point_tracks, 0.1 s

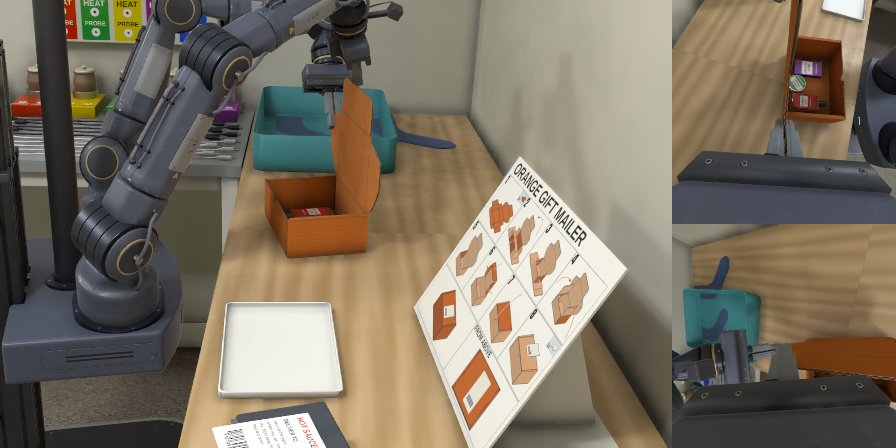R 41 -284 1768, 12 63 76, 21 74 -64, 0. L -4 -211 1877, 9 97 -20, -97 4 -25, 2. Base. Camera 677, 3 -93 -37
0: (349.2, 28.8, 1.676)
1: (354.6, 74.6, 1.775)
2: (356.9, 81.1, 1.762)
10: (327.9, 66.8, 1.901)
11: (328.1, 121.3, 1.874)
12: (338.4, 121.2, 1.880)
base: (0.000, 0.000, 0.000)

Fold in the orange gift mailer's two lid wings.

0: (341.5, 29.9, 1.673)
1: (347.3, 75.7, 1.771)
2: (349.6, 82.2, 1.758)
10: (327.8, 66.6, 1.901)
11: (328.6, 121.1, 1.874)
12: (337.9, 120.9, 1.879)
